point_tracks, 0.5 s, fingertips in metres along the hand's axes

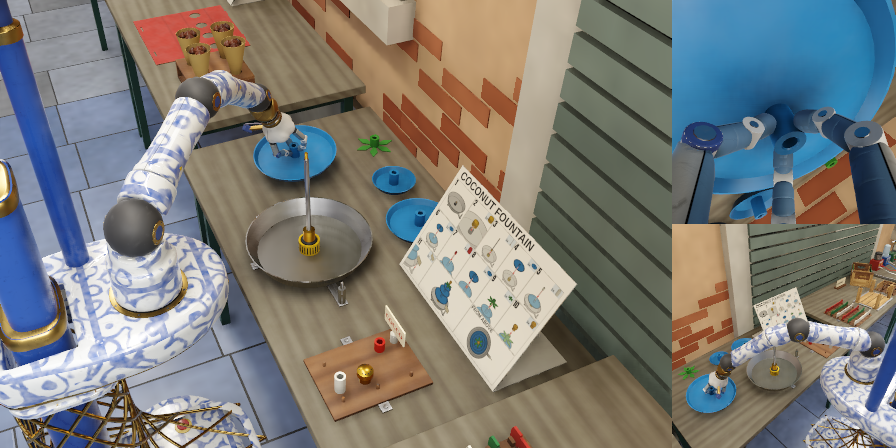R -124 -218 2122, 32 42 85, 57 -80 19, 22, tips 0 -16 145, 17 8 146, -19 10 146. Base. Camera 2046, 0 -75 -66
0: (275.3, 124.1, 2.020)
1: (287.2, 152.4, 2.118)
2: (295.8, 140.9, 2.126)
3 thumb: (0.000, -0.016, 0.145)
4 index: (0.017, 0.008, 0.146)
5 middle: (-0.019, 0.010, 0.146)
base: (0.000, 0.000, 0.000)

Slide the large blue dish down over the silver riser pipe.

0: (280.1, 97.1, 1.906)
1: (291.8, 126.5, 2.007)
2: (296.9, 118.4, 2.014)
3 thumb: (0.000, -0.005, 0.139)
4 index: (-0.002, 0.001, 0.136)
5 middle: (0.000, 0.001, 0.136)
